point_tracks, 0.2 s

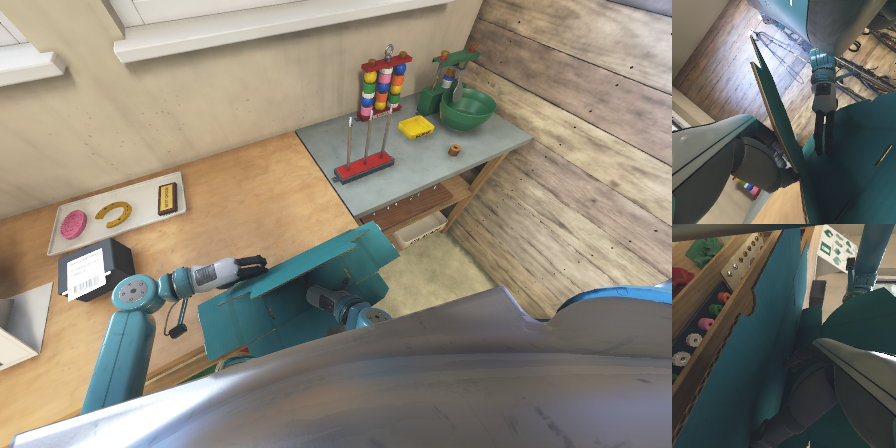R -29 148 608, 4 -30 95, -100 -9 1, 96, tips 16 -10 123, 20 99 126, 4 106 125. L -189 115 553, 52 9 85, -75 52 41, 10, tips 15 -34 125, 21 -59 125, 4 -59 125. Base. Head -15 57. Camera 607, 0 -54 -84
0: (319.7, 306.8, 0.494)
1: (345.8, 280.0, 0.608)
2: (303.0, 275.8, 0.609)
3: (0.016, -0.010, 0.123)
4: (0.020, 0.099, 0.126)
5: (0.004, 0.106, 0.125)
10: (209.1, 275.0, 0.451)
11: (254.2, 272.3, 0.559)
12: (261.7, 267.0, 0.547)
13: (0.015, -0.034, 0.125)
14: (0.021, -0.059, 0.125)
15: (0.004, -0.059, 0.125)
base: (0.000, 0.000, 0.000)
head: (-0.270, 0.998)

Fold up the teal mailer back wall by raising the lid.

0: (320.6, 305.5, 0.502)
1: (344.9, 279.3, 0.614)
2: (307.6, 275.6, 0.619)
3: (0.017, -0.008, 0.124)
4: (0.024, 0.088, 0.128)
10: (219.0, 284.0, 0.452)
11: (258.2, 277.5, 0.565)
12: (266.8, 273.0, 0.554)
13: (0.016, -0.034, 0.124)
14: (0.021, -0.059, 0.126)
15: (0.004, -0.060, 0.125)
